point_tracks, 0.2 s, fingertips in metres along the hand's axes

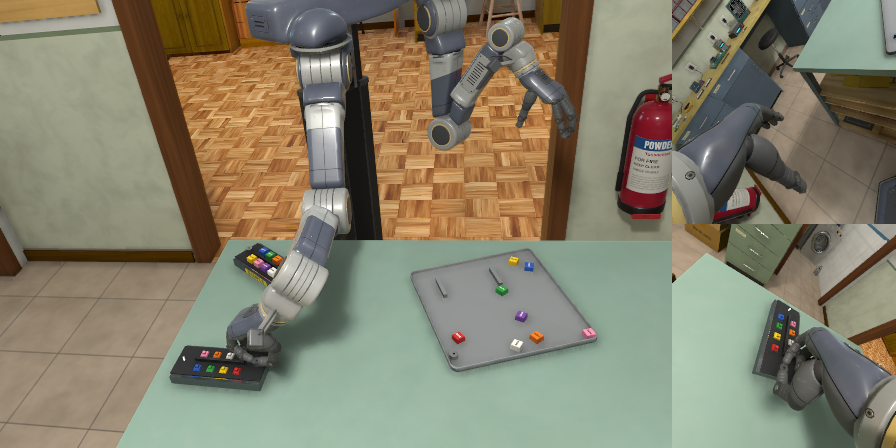R -138 245 1016, 12 82 55, -91 -14 40, 3, tips 18 34 106, 18 59 108, 7 45 63, -10 42 56, -22 42 51. L 494 -230 1381, 12 82 56, -72 -31 62, 96, tips 15 12 123, 21 -106 124, 4 -106 125, -13 -107 122, -28 -104 102. Base. Camera 775, -12 -82 -55
0: (242.4, 311.9, 0.949)
1: (262.4, 363.8, 1.011)
2: (251.1, 360.7, 1.021)
3 thumb: (0.018, 0.034, 0.106)
4 index: (0.018, 0.059, 0.108)
5 middle: (0.007, 0.045, 0.063)
6 ring: (-0.010, 0.042, 0.056)
7 little: (-0.022, 0.042, 0.051)
10: (545.3, 79.0, 1.314)
11: (519.0, 122.2, 1.417)
12: (564.7, 132.3, 1.345)
13 thumb: (0.015, 0.012, 0.123)
14 index: (0.021, -0.106, 0.124)
15 middle: (0.004, -0.106, 0.125)
16 ring: (-0.013, -0.107, 0.122)
17 little: (-0.028, -0.104, 0.102)
base: (0.000, 0.000, 0.000)

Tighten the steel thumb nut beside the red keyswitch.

0: (242.9, 311.9, 0.950)
1: (261.3, 364.2, 1.011)
2: (253.1, 359.9, 1.022)
3 thumb: (0.018, 0.038, 0.104)
4 index: (0.019, 0.052, 0.104)
5 middle: (0.007, 0.045, 0.062)
10: (545.1, 78.9, 1.314)
11: (518.9, 122.1, 1.417)
12: (564.6, 132.2, 1.345)
